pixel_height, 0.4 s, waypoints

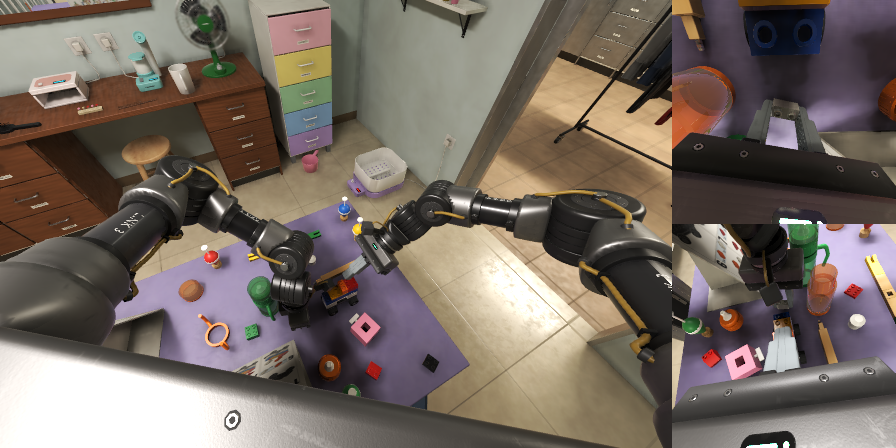R 33 611 302, -69 64 -34, -44 0 90, 0. L -96 735 234, 0 100 0, 21 0 -98, 31. Base. Camera 751, 0 80 60, 100 0 0

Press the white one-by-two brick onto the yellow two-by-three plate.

R347273140499500502501 L301315016500500500469 B500500500
